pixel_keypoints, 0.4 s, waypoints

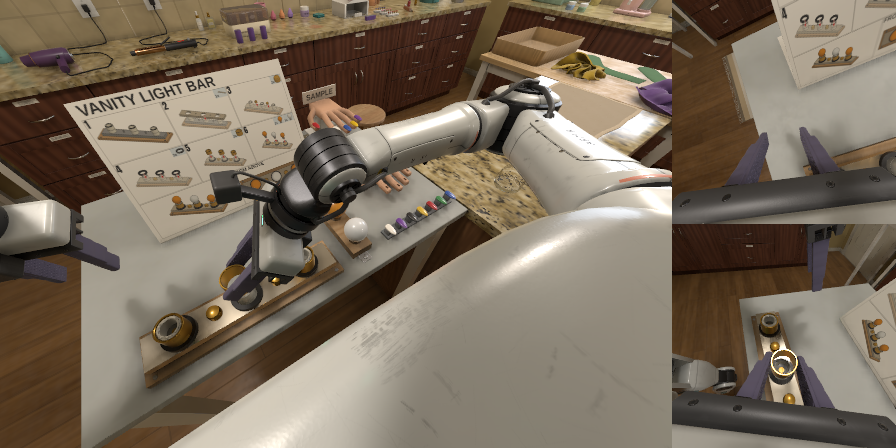R -165 89 393, -62 57 54, -19 -77 61, 44. L -397 69 381, -23 39 89, 92 -21 33, 57. Base. Head -32 52. Camera 1331, 0 -62 -78

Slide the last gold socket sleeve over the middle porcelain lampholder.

R434529530400609533402562521 L177529500 B500500500
